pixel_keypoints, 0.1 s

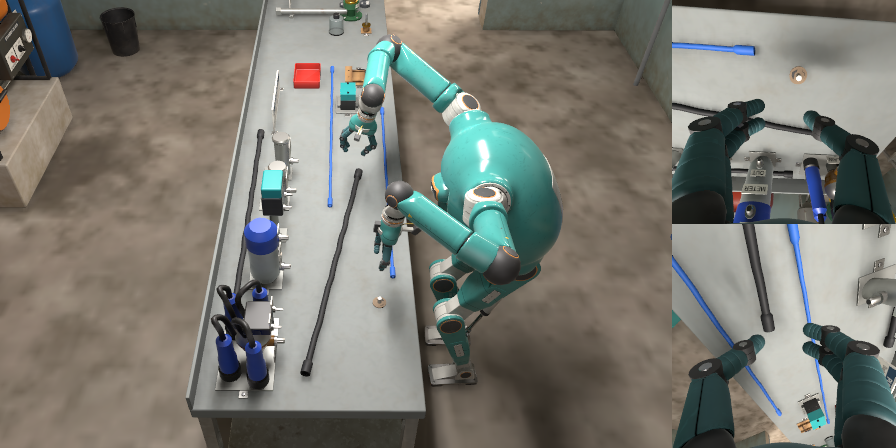R 64 -250 2109, -20 60 77, -94 -33 1, 42, tips 0 -30 145, 12 29 147, -12 29 147. L 126 92 1745, -14 70 70, 0 71 -71, 43, tips 0 31 146, 12 -29 147, -12 -29 147. Base. Camera 2357, 0 -71 -70

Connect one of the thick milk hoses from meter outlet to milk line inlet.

R529349505535388508515381510t500501499i500501500m500501500 L553503500t500500500i500500500m500500500 B500500500
